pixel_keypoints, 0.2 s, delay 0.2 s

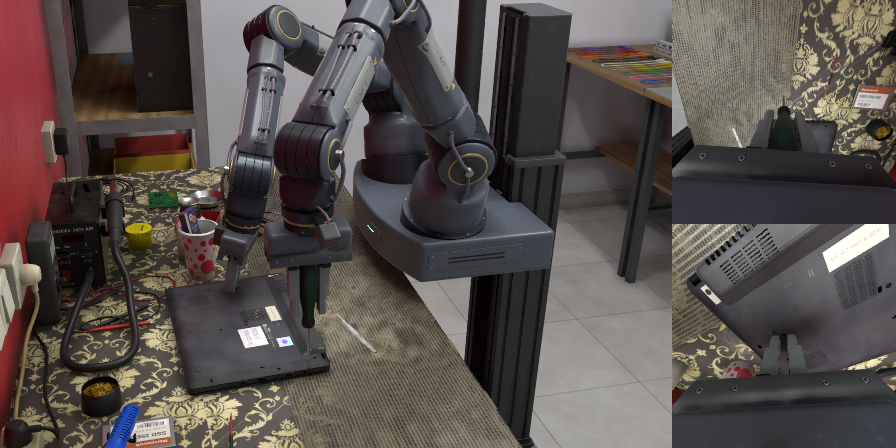R -195 110 1491, -22 88 43, -15 40 -90, 9. L -38 112 1105, -1 91 41, -97 9 -22, 26. Base. Camera 747, 1 -91 -41

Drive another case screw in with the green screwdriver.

R406504501397582502393595499 L471501500464620503479617497 B500500500
